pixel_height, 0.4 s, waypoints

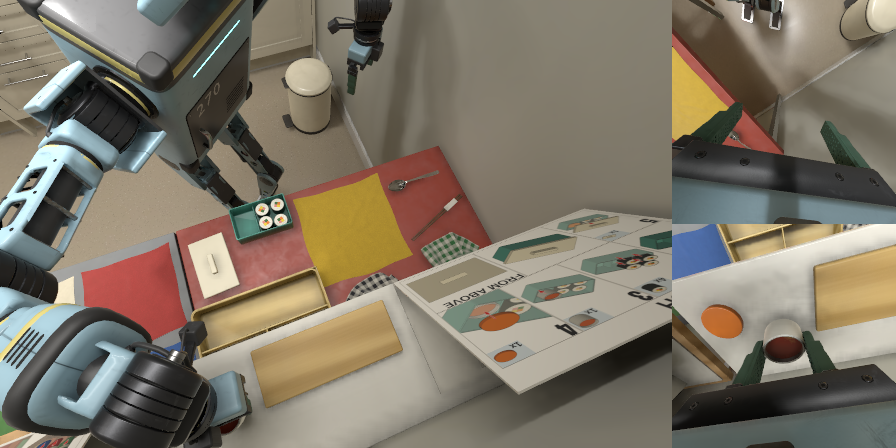R -140 551 -107, 9 96 -25, 93 0 36, 51. L 99 732 701, 0 100 -1, 45 1 89, 110. Base. Camera 964, 4 94 33, 100 -4 0

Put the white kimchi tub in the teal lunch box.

R223311403501533500496 L360074232 B500500500
